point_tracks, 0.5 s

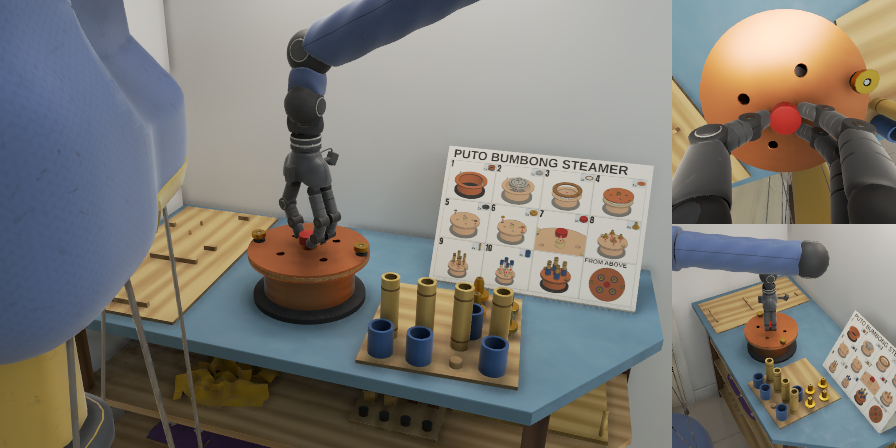R -57 18 1335, 1 92 40, 69 29 -66, 31, tips 0 -27 176, 15 26 178, -15 26 178. Base. Camera 696, 0 -92 -40
0: (305.7, 176.0, 1.287)
1: (298.8, 228.2, 1.352)
2: (315.5, 235.6, 1.318)
3: (0.000, -0.027, 0.176)
4: (0.015, 0.026, 0.178)
5: (-0.015, 0.026, 0.178)
base: (0.000, 0.000, 0.000)

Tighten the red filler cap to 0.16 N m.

0: (306.5, 175.7, 1.288)
1: (310.1, 227.9, 1.352)
2: (305.8, 235.2, 1.320)
3: (0.000, -0.006, 0.168)
4: (0.015, 0.008, 0.172)
5: (-0.015, 0.008, 0.172)
